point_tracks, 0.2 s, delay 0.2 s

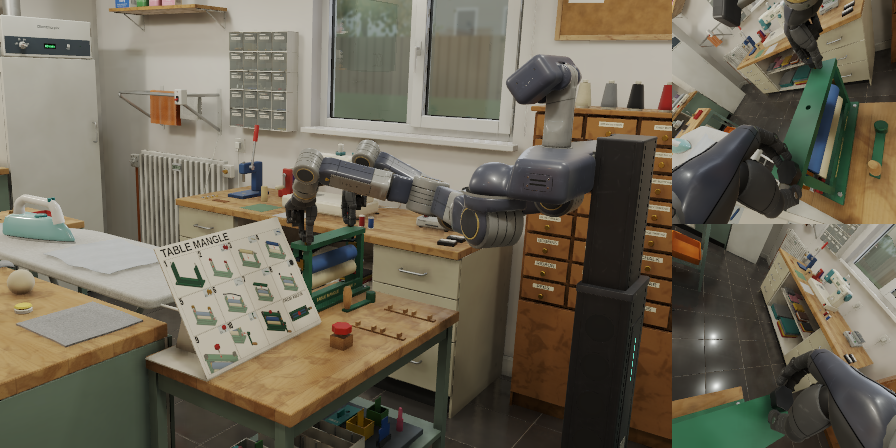R 42 -13 2016, -2 98 22, -20 -22 96, 33, tips 15 23 124, 24 71 126, 6 71 125, -10 43 56, -22 42 51. L -78 35 1797, -2 97 22, 20 22 -96, 33, tips 18 -23 124, 24 -72 125, 6 -70 125, -10 -43 56, -22 -42 51. Base. Camera 644, 3 -97 -22
0: (350.0, 179.2, 1.990)
1: (350.9, 220.7, 1.991)
2: (347.1, 217.0, 2.042)
3: (0.015, 0.023, 0.124)
4: (0.024, 0.071, 0.126)
5: (0.006, 0.071, 0.125)
6: (-0.010, 0.043, 0.056)
7: (-0.022, 0.042, 0.051)
10: (306.1, 191.9, 1.770)
11: (307.2, 238.6, 1.772)
12: (304.2, 233.8, 1.822)
13: (0.018, -0.023, 0.124)
14: (0.024, -0.072, 0.125)
15: (0.006, -0.070, 0.125)
16: (-0.010, -0.043, 0.056)
17: (-0.022, -0.042, 0.051)
base: (0.000, 0.000, 0.000)

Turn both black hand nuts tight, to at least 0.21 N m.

0: (350.9, 179.1, 1.992)
1: (358.5, 220.0, 2.003)
2: (341.2, 217.5, 2.033)
3: (0.015, 0.019, 0.124)
4: (0.024, 0.073, 0.125)
5: (0.006, 0.074, 0.125)
6: (-0.010, 0.041, 0.063)
7: (-0.021, 0.039, 0.058)
10: (306.9, 191.2, 1.773)
11: (316.0, 237.0, 1.784)
12: (297.4, 234.1, 1.813)
13: (0.015, -0.019, 0.124)
14: (0.024, -0.074, 0.125)
15: (0.006, -0.073, 0.125)
16: (-0.010, -0.041, 0.063)
17: (-0.021, -0.040, 0.056)
